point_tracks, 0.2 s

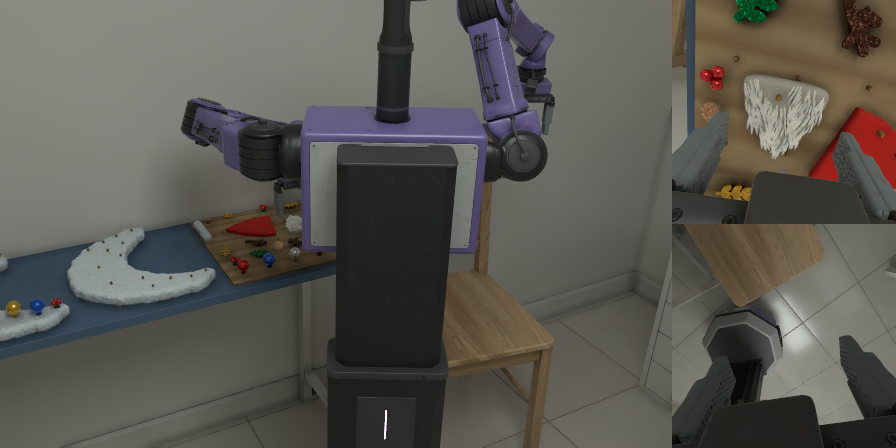R 461 -234 1782, -1 89 45, 100 2 -2, 94. L -108 -43 2010, -1 90 44, -88 20 -44, 94. Base. Camera 927, 1 -89 -45
0: (528.9, 79.7, 1.728)
1: (499.5, 127.4, 1.783)
2: (546.0, 128.0, 1.781)
10: (295.5, 167.1, 1.957)
11: (277.2, 211.4, 1.985)
12: (314.3, 203.5, 2.035)
base: (0.000, 0.000, 0.000)

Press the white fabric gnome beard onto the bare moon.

0: (528.7, 79.6, 1.727)
1: (499.2, 127.3, 1.782)
2: (545.8, 127.9, 1.780)
10: (296.6, 169.1, 1.961)
11: (278.7, 213.3, 1.991)
12: (315.7, 205.0, 2.040)
